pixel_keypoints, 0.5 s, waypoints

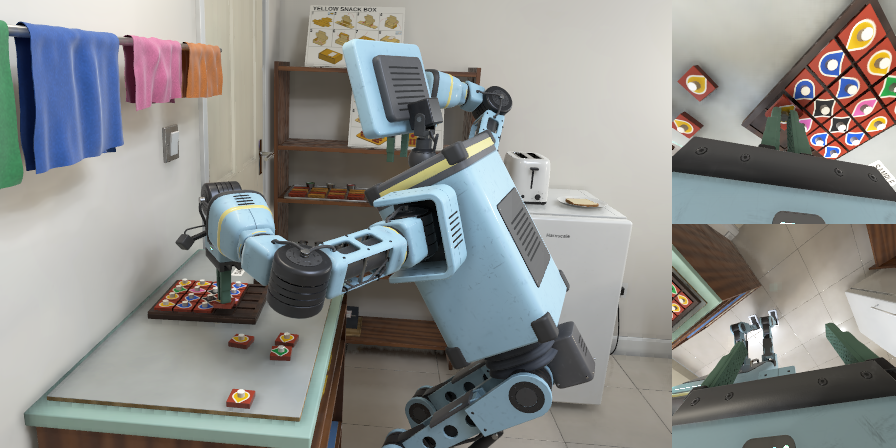R 186 -208 1738, -3 96 27, 43 -23 87, 110. L -235 150 1204, -3 96 26, -45 -25 86, 11. Base. Camera 1392, 3 -96 -27

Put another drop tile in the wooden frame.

L387533502387611498389616506 B500500500
